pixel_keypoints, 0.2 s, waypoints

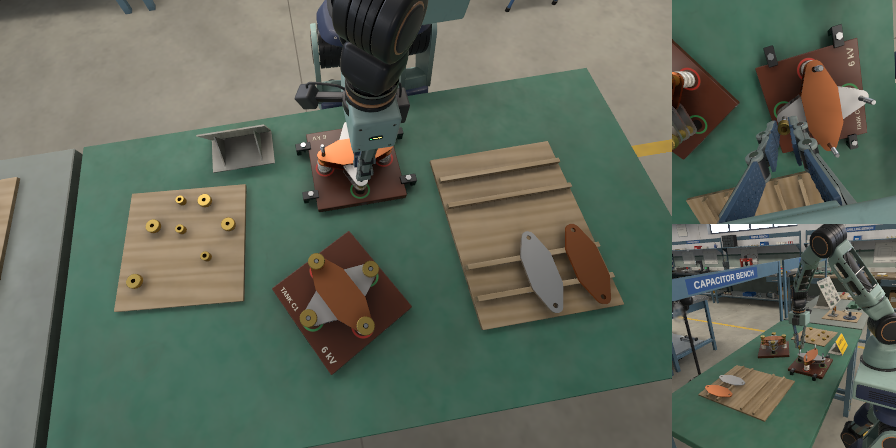R 47 -106 547, 2 32 95, -16 -93 32, 17. Base. Camera 602, -3 -33 -94

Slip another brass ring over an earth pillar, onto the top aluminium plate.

R530355527526424526524409516
